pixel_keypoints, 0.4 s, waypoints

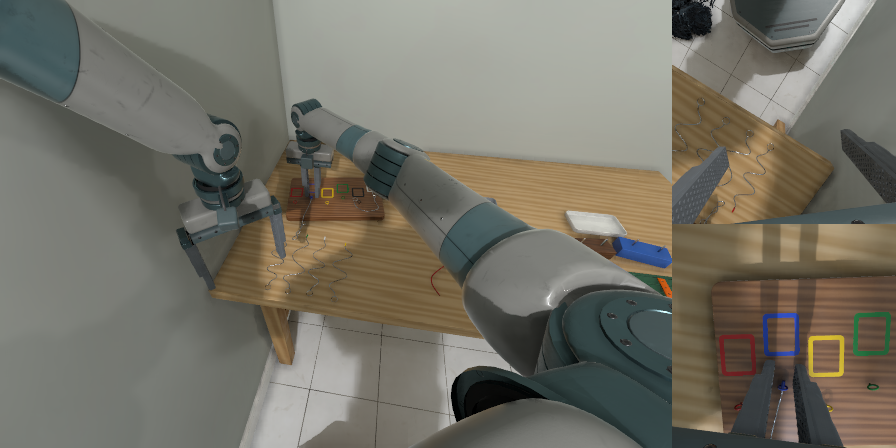R -76 -101 964, -1 69 72, 99 13 -10, 22. L -169 78 573, 0 71 70, -85 37 -37, 128. Camera 639, 0 -71 -70

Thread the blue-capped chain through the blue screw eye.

R474404501469450501482453501 L395493501371586501446537501
